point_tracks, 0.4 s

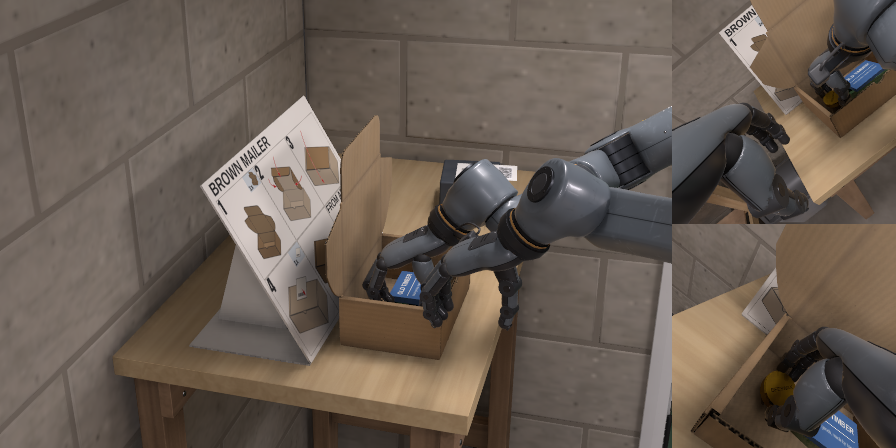R 98 127 1459, -1 92 39, -97 -10 22, 41, tips 16 20 123, 26 77 125, 6 77 125, -15 71 121. L 177 112 1248, 4 87 49, 91 17 -38, 63, tips 17 -7 124, 27 -86 125, 6 -87 124, -16 -86 121. Base. Camera 773, -2 -91 -42
0: (403.7, 234.2, 1.412)
1: (420.8, 310.5, 1.452)
2: (380.7, 305.5, 1.465)
3: (0.016, 0.020, 0.123)
4: (0.026, 0.077, 0.125)
5: (0.006, 0.077, 0.125)
6: (-0.015, 0.071, 0.121)
10: (476.3, 229.2, 1.189)
11: (505.1, 317.5, 1.232)
12: (442.6, 304.3, 1.264)
13: (0.017, -0.007, 0.124)
14: (0.027, -0.086, 0.125)
15: (0.006, -0.087, 0.124)
16: (-0.016, -0.086, 0.121)
base: (0.000, 0.000, 0.000)

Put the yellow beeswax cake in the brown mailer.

0: (404.1, 248.9, 1.421)
1: (420.3, 324.4, 1.461)
2: (381.2, 319.4, 1.473)
3: (0.016, 0.019, 0.123)
4: (0.026, 0.078, 0.125)
5: (0.006, 0.078, 0.124)
10: (476.3, 229.0, 1.190)
11: (505.0, 317.3, 1.233)
12: (442.7, 304.1, 1.264)
14: (0.028, -0.087, 0.125)
16: (-0.016, -0.087, 0.121)
